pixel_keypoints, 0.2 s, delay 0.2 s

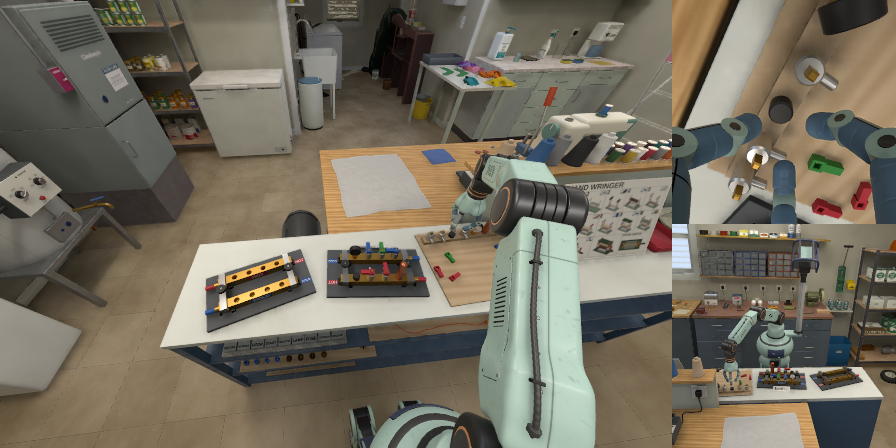R 464 6 850, 0 68 73, 13 72 -68, 37, tips 0 -26 146, 23 13 147, -23 13 147. Base. Head -6 47. Camera 715, 0 -68 -73

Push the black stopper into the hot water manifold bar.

R633467504616493508624512500t500500500i500500500m500500500 B500500500 E499500
